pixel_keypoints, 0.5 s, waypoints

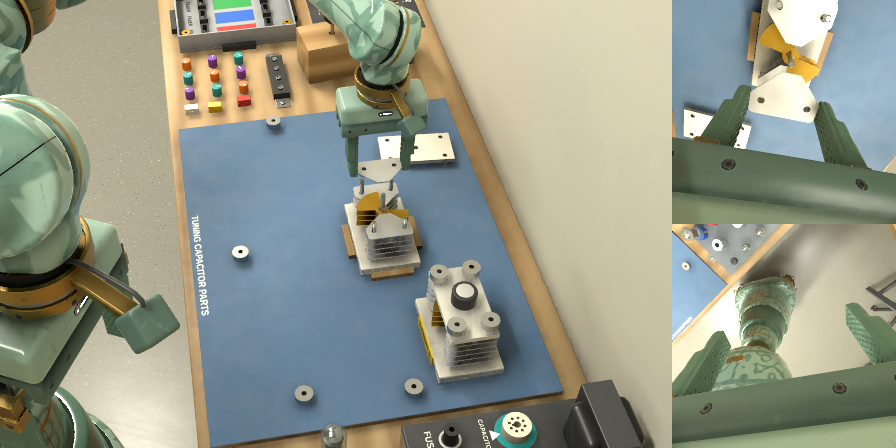R -178 115 654, 0 68 73, -30 70 -65, 110. L 58 -83 1273, 0 68 73, -98 13 -12, 61. Base. Camera 1864, 0 -68 -73

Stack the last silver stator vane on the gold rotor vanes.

R208581501288638501200860501 L543308515515414515565405514 B500500500
